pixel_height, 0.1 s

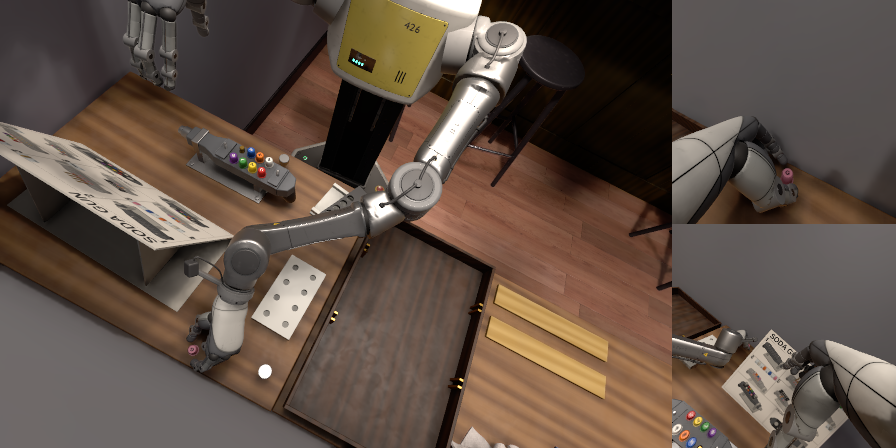R -152 392 449, 0 100 0, -35 0 -94, 104, tips 9 -10 133, 25 112 135, 7 113 135, -11 113 131. L -136 745 62, -57 80 -20, -33 0 94, 17, tips 15 -28 134, 16 -75 135, 7 -47 80, -11 -44 71. Base. Camera 766, 17 89 42, 98 -19 0

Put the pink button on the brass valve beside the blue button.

R185052374500500500500 L193348021500500500494t501496500i500504500m500500500r500500499 B500500500
